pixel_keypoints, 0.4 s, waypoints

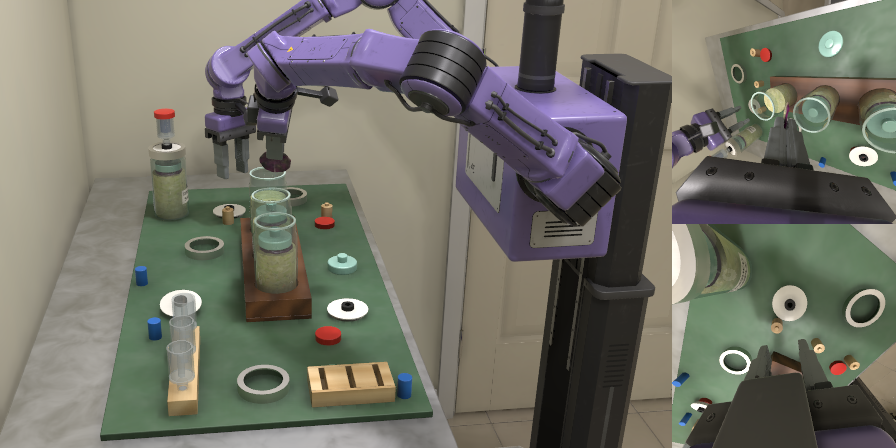R -214 -114 1751, 0 92 40, 69 -29 66, 40. L -107 -131 1493, -6 59 80, -11 80 -60, 4. Base. Camera 735, 1 -92 -40

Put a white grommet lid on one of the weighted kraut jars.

R390369538380454539403444535 L431317556431388556430369556 B500500500
